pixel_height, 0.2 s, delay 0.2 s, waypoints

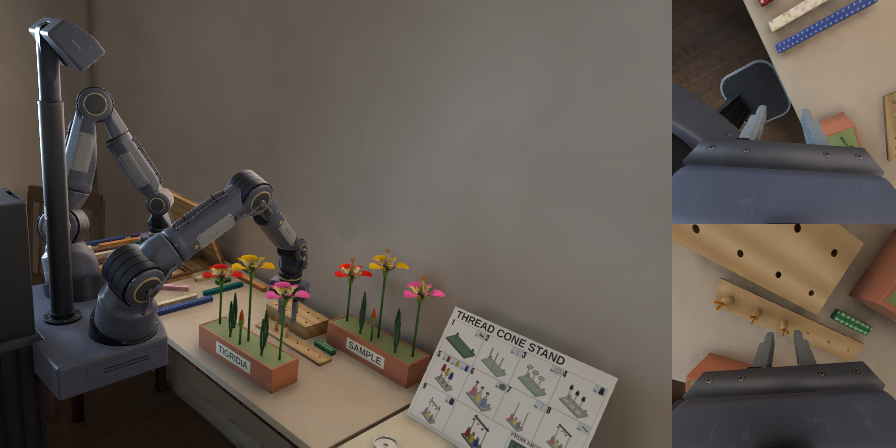R -78 849 1706, 0 100 0, 96 0 -28, 28. L -465 743 1720, -1 100 0, 97 1 24, 50. Base. Camera 925, 2 30 95, 100 -8 0

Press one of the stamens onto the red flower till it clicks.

R286328037500500500499 L159273182 B500501500
